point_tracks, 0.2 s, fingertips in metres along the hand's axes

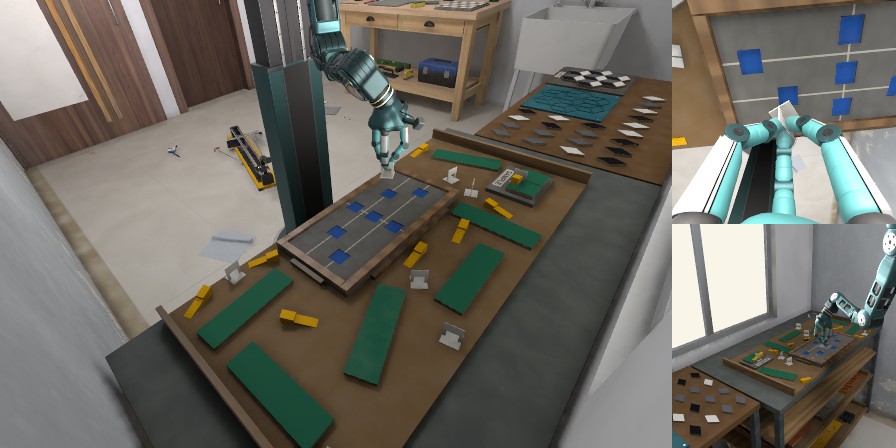R 134 -162 884, 7 81 58, -98 17 -11, 1, tips 0 -8 152, 9 5 154, -6 4 153. Base. Camera 563, -7 -77 -64
0: (387.3, 114.7, 0.815)
1: (390.3, 160.2, 0.885)
2: (382.7, 161.3, 0.883)
3 thumb: (0.000, -0.008, 0.152)
4 index: (0.009, 0.005, 0.154)
5 middle: (-0.006, 0.004, 0.153)
base: (0.000, 0.000, 0.000)

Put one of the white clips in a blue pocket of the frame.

0: (367.0, 123.1, 0.789)
1: (371.6, 170.5, 0.854)
2: (363.6, 170.8, 0.855)
3 thumb: (0.000, -0.003, 0.150)
4 index: (-0.001, -0.001, 0.148)
5 middle: (0.002, -0.001, 0.149)
